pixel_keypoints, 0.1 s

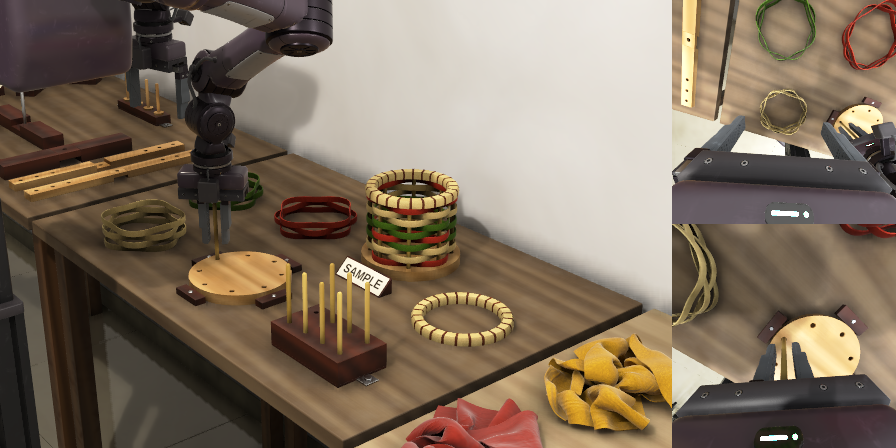R -204 20 1908, 1 92 39, 99 4 -11, 22. L -319 -213 2016, 0 92 39, 80 23 -56, 110. Base. Camera 821, -1 -92 -39

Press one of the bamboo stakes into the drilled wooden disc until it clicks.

R376394497 L320224501
